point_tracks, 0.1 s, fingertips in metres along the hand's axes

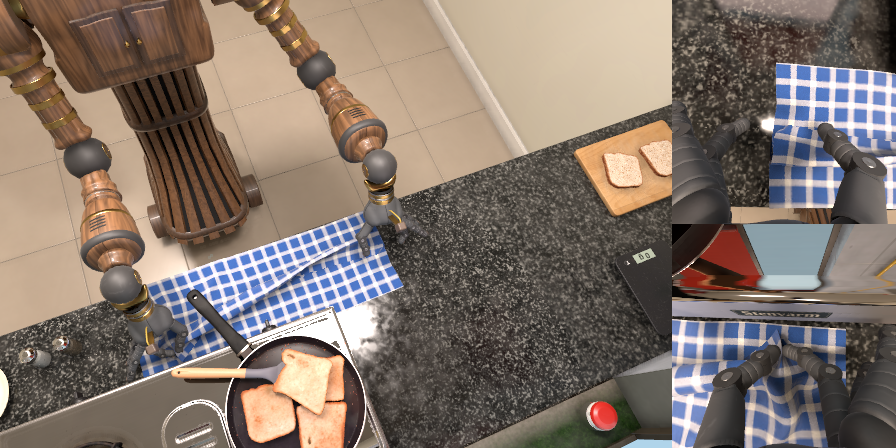R -373 287 1172, 22 72 66, -88 44 -19, 1, tips 0 -13 145, 23 100 131, 0 6 147, -23 96 135. L 120 50 1285, 10 76 64, -92 31 -22, 79, tips 0 49 145, 23 -102 129, 0 -48 147, -23 -102 129. Camera 1257, 7 -37 -93
0: (146.8, 317.8, 1.092)
1: (175.5, 346.8, 1.173)
2: (166.9, 351.3, 1.170)
3 thumb: (0.000, -0.013, 0.145)
4 index: (0.023, 0.100, 0.131)
5 middle: (0.000, 0.006, 0.147)
6 ring: (-0.023, 0.096, 0.135)
10: (380.9, 205.5, 1.209)
11: (365.1, 249.7, 1.274)
12: (401.0, 236.9, 1.296)
13 thumb: (0.000, 0.049, 0.145)
14 index: (0.023, -0.102, 0.129)
15 middle: (0.000, -0.048, 0.147)
16 ring: (-0.023, -0.102, 0.129)

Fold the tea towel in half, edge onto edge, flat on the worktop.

0: (147.0, 316.7, 1.092)
1: (175.5, 345.9, 1.173)
2: (167.3, 350.2, 1.170)
3 thumb: (0.000, -0.012, 0.145)
5 middle: (0.000, 0.004, 0.146)
6 ring: (-0.023, 0.101, 0.130)
10: (381.0, 204.4, 1.209)
11: (365.0, 248.6, 1.275)
12: (401.1, 235.8, 1.297)
